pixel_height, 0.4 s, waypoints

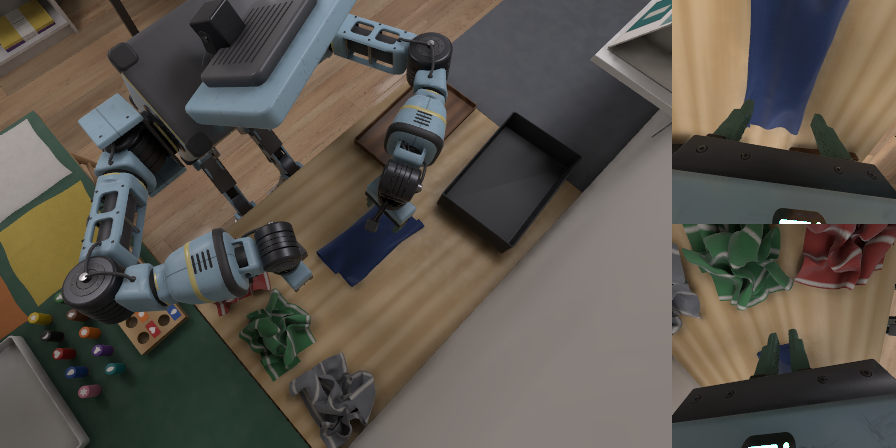R -101 862 183, 0 100 -1, -68 1 73, 15. L 118 909 338, -3 100 2, -67 -4 74, 80. Base. Camera 1004, 0 94 33, 100 0 0

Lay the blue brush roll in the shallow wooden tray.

R257273149500500501500 L364219076498500498500
